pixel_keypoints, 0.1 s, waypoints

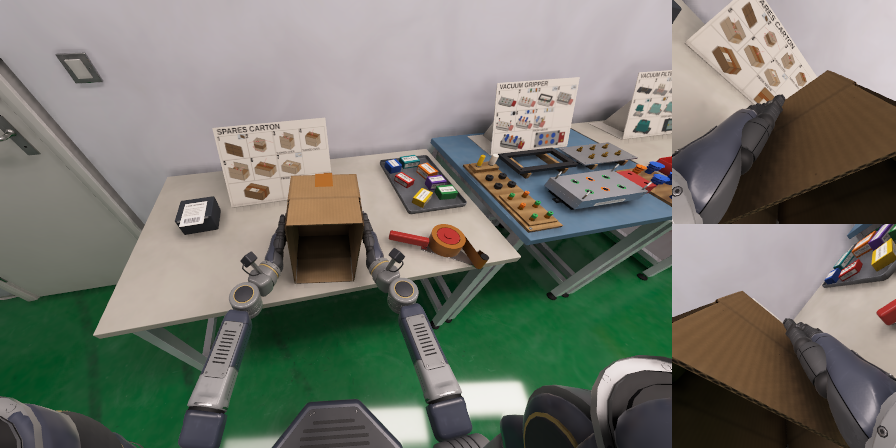R 19 28 695, -90 -30 31, 43 -62 65, 29, tips 55 104 74, 27 144 97, 4 153 102, -17 142 102, -40 124 84. L -87 30 693, 87 -35 36, 50 60 -63, 28, tips 56 -104 75, 26 -140 101, 4 -153 102, -18 -144 98, -40 -123 85. Base. Head -3 47. Camera 1426, 0 -68 -73

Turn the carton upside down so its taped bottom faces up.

R545531496501521493509503504t500500500m500500500r500503496l500500500 L429534497472519503467506497t500500500i500497496m500501499r500500500l500500500 B499500500 E496498
